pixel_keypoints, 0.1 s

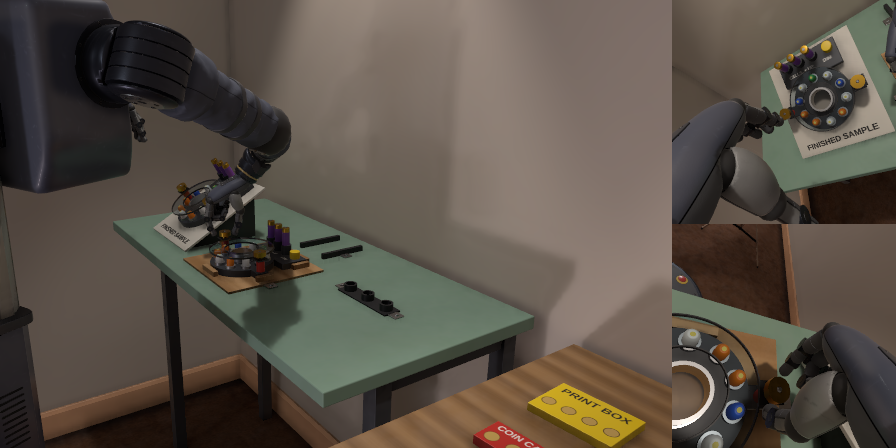R -269 15 1522, -1 96 29, -99 4 -16, 20, tips 15 22 124, 15 72 125, 7 43 74, -10 40 66, -22 39 59. L -521 -203 1534, -1 96 29, -66 22 -72, 96, tips 15 12 123, 21 -106 124, 4 -106 125, -13 -107 122, -28 -104 102. Base. Camera 526, 1 -96 -29

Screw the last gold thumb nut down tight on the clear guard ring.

R387435500396507499382508500t499504500i500495500m500500499r500500500l500500500 L281299500 B500500500
